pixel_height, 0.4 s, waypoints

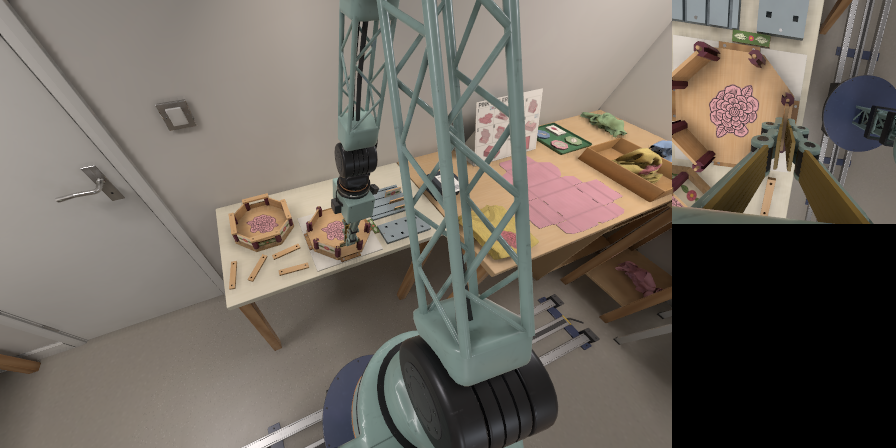R 48 706 505, 0 100 0, 37 0 -93, 5. Camera 807, 0 78 63, 100 0 0

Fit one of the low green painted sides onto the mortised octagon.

R349238097500500500495
